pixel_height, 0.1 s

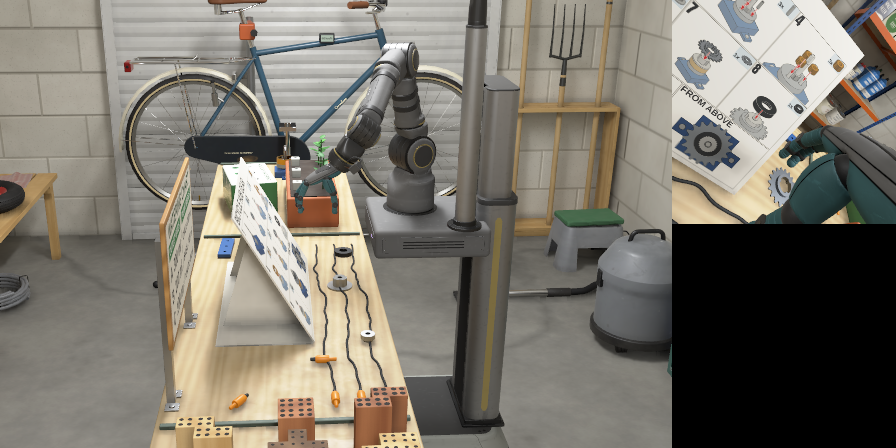R -41 627 1816, 0 100 1, -99 0 13, 67, tips 12 -1 105, 20 79 105, 6 79 105. Base. Camera 766, 0 34 94, 100 0 0

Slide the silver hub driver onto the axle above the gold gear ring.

R325218137499464499499t500499500i500500500m500500500 B500500500
